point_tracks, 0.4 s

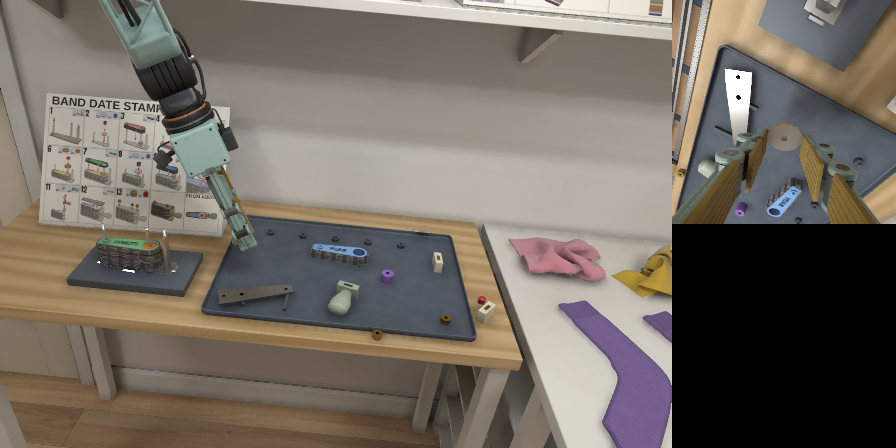R -187 15 997, 30 82 49, -26 -43 86, 45. Base. Camera 644, 8 -85 -52
0: (217.6, 179.6, 0.938)
1: (244.0, 238.0, 0.969)
2: (240.7, 223.8, 1.025)
base: (0.000, 0.000, 0.000)

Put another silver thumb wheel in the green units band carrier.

0: (161.4, 162.7, 0.911)
1: (189.9, 222.8, 0.943)
2: (195.2, 209.6, 0.992)
